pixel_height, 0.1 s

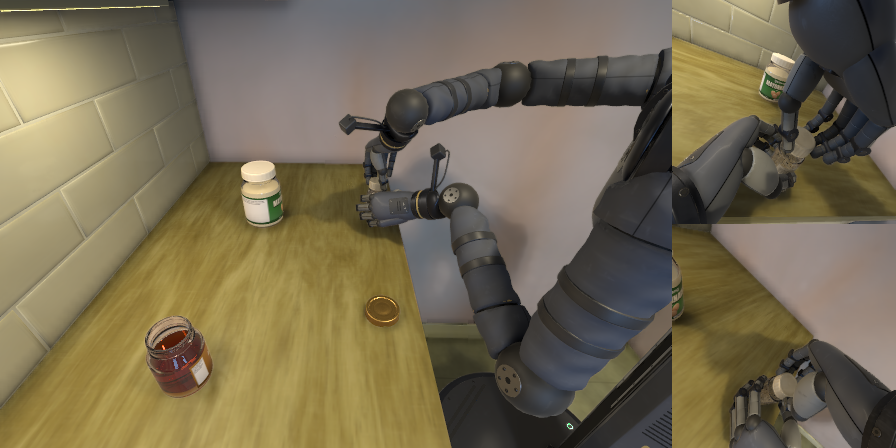R 91 352 676, -1 100 1, -16 -1 99, 25, tips -4 27 121, 23 63 125, 5 71 125, -13 63 121, -28 66 110. L 98 404 678, -18 52 83, 98 0 22, 34, tips 11 -21 124, 23 -68 126, 5 -72 126, -13 -71 122, -28 -65 109. Camera 450, 0 57 82, 100 -1 0

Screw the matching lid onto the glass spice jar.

R373182097499504498496t500500500i500500500r500501501l500501500 L372202044500496500485t513466488i498518494m499513495r500507498l500499500
